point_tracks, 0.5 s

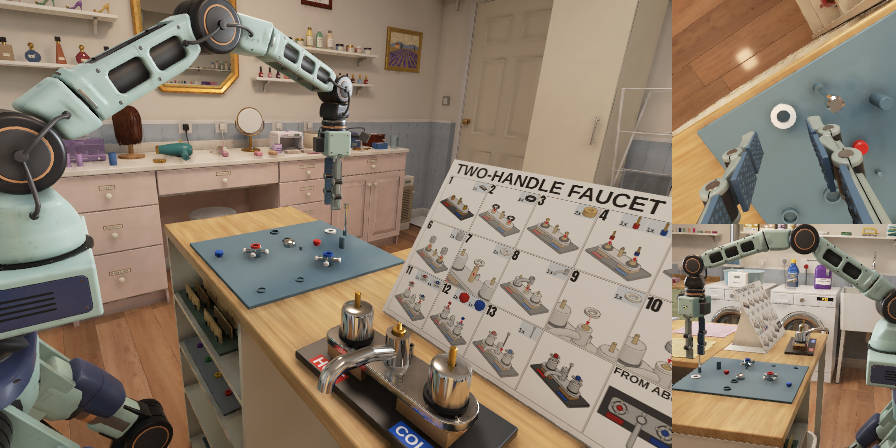R -10 -67 1033, -3 95 31, 33 30 -89, 45. Base. Camera 362, 3 -95 -31
0: (332.2, 153.5, 0.996)
1: (327.3, 195.3, 1.062)
2: (335.2, 201.3, 1.004)
base: (0.000, 0.000, 0.000)

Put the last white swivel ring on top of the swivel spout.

0: (331.2, 171.3, 1.012)
1: (326.4, 211.4, 1.078)
2: (334.2, 218.2, 1.020)
